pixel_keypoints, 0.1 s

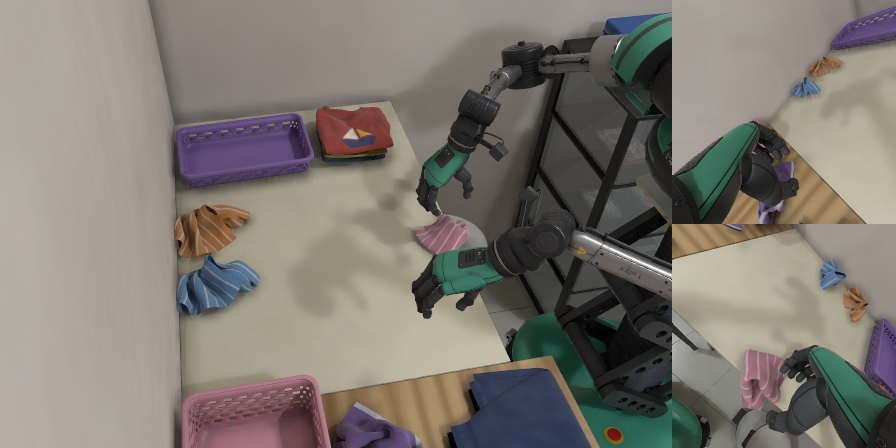R 244 -47 1372, 29 61 74, -89 45 -2, 58, tips 15 10 124, 21 83 125, 4 83 125, -13 84 122, -28 86 109. L 172 121 1021, -9 70 70, 98 17 -5, 36, tips 15 -21 124, 21 -72 125, 4 -72 125, -13 -73 122, -28 -75 109. Base. Camera 1772, 0 -72 -69

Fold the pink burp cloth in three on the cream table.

R596415505630451501596482507t500499500i500500500m500501500r500500500l500500500 L625536500623617500591609500t500500500i500501500m500500500r500499500l500500500
